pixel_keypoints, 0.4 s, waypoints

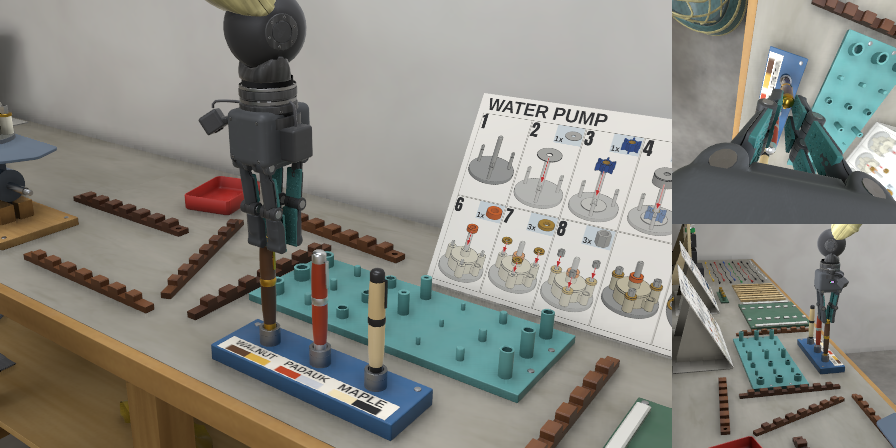R -71 8 895, 2 93 37, 61 -30 73, 15. Base. Camera 509, 0 -93 -37

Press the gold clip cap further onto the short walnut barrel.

R436360501425519494454501507 B500500500
